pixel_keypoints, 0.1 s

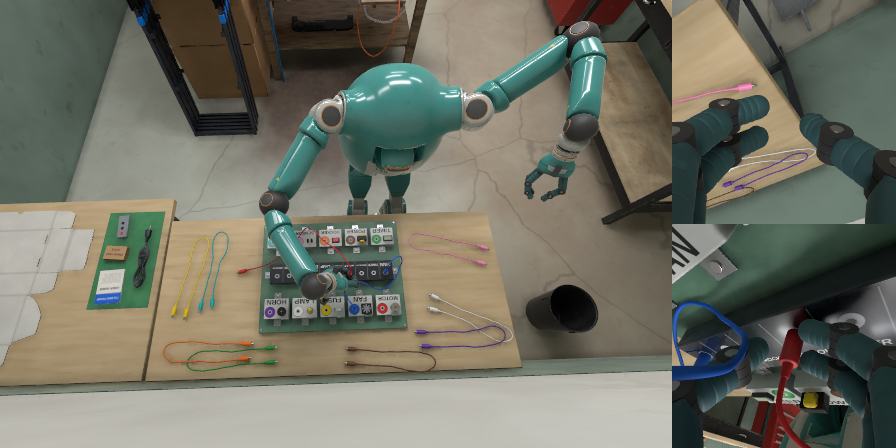R 43 176 1081, 44 2 90, -83 -38 42, 20, tips 0 -19 146, 12 18 146, -12 18 146. L 635 -91 998, 0 67 74, 87 37 -33, 20, tips 0 19 145, 12 -18 147, -12 -18 147. Base. Camera 1951, -1 -38 -93

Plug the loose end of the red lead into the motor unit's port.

R495582479516580479505570483t500500500i500502501m500500500 L719409500705457501695453498t500501500i500500500m500500500
